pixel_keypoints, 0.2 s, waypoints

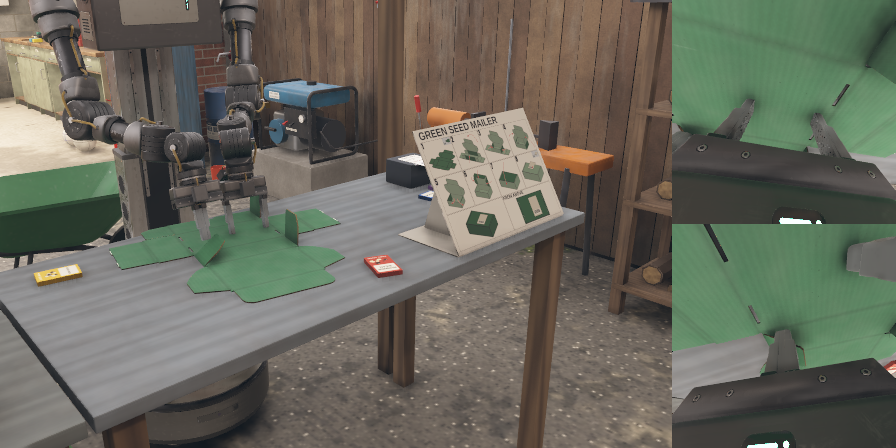R -304 26 1508, 21 98 5, 87 -21 44, 0. L -219 5 1629, 14 98 13, 88 -18 45, 80. Base. Camera 574, -2 -94 -34

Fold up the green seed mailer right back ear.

R339430518345504516357501517 L405438502433502503393514502 B500500500
